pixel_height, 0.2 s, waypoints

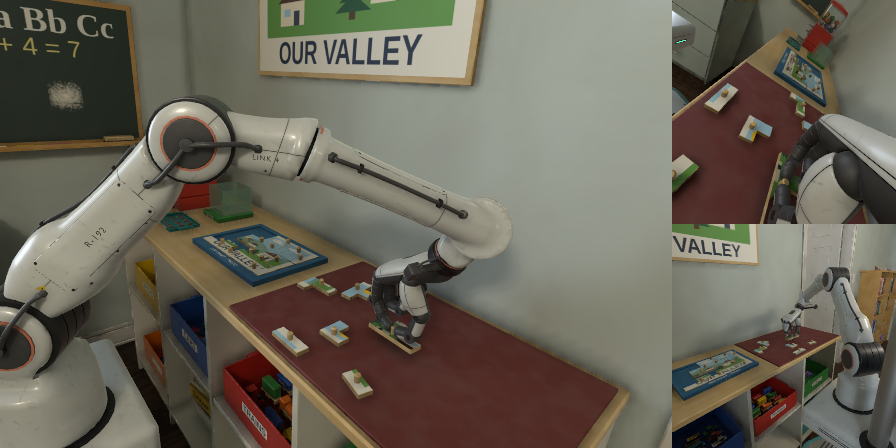R 135 448 662, 0 100 0, -54 0 84, 0, tips 24 49 154, 26 78 157, 9 62 97, -14 57 86, -30 57 77. Base. Camera 479, 2 33 94, 100 -5 0

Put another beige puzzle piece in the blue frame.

R392323049500502500500t500502499i500498499m500501498r499502498l500500499 B500500500
